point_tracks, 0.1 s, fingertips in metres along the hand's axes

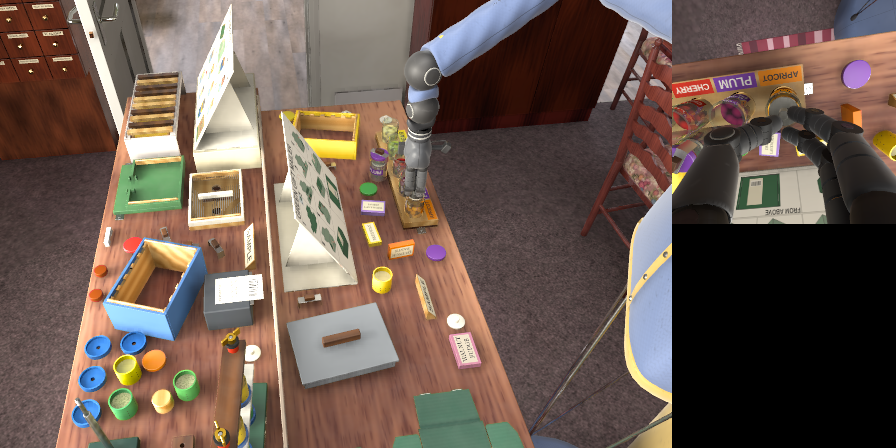R 211 -99 1573, 0 69 72, -6 72 -69, 2, tips 0 -14 176, 15 14 178, -15 8 177. Base. Camera 1956, 0 -70 -72
0: (415.9, 153.0, 1.486)
1: (411.5, 184.4, 1.580)
2: (411.8, 189.7, 1.565)
3 thumb: (0.000, -0.014, 0.176)
4 index: (0.015, 0.014, 0.178)
5 middle: (-0.015, 0.008, 0.177)
base: (0.000, 0.000, 0.000)

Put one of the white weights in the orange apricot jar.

0: (415.8, 153.7, 1.488)
1: (411.4, 185.3, 1.581)
2: (411.7, 190.2, 1.568)
3 thumb: (0.000, -0.011, 0.175)
4 index: (0.015, 0.008, 0.176)
